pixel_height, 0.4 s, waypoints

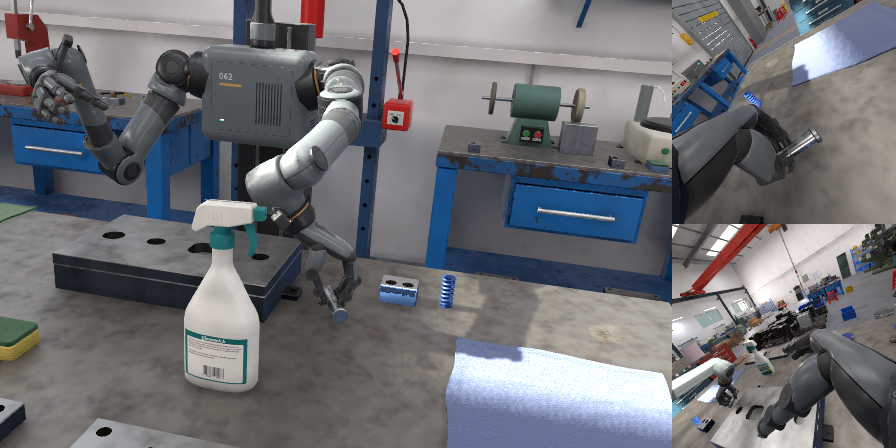R -485 202 1220, 88 40 -26, -23 -13 -96, 96, tips 17 -13 122, 29 106 124, 6 107 125, -18 107 121. L 22 460 957, 1 100 -10, -98 -1 -20, 13, tips 17 -35 122, 25 -65 124, 6 -65 124, -14 -65 121. Camera 507, 2 32 95, 100 -7 0

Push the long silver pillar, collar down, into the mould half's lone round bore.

R083104304 L332281048501449499487t504474489i499518494m500507498r500503499
